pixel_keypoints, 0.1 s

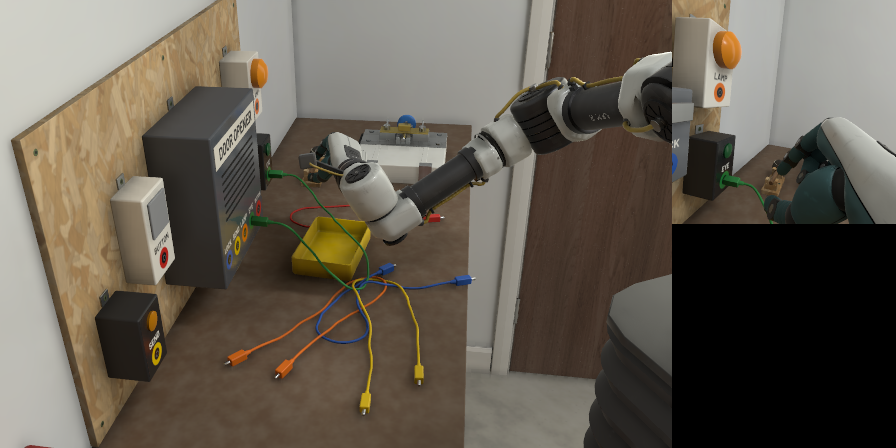R -38 -105 1310, -49 24 84, 19 -91 37, 12, tips 15 28 124, 16 66 126, 7 43 74, -10 40 65, -22 39 58. Base. Camera 700, -2 -87 -49

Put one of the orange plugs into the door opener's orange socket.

R527394455493441460496412461t500500500i500500500m500500500r500500500l500500501 B500500500
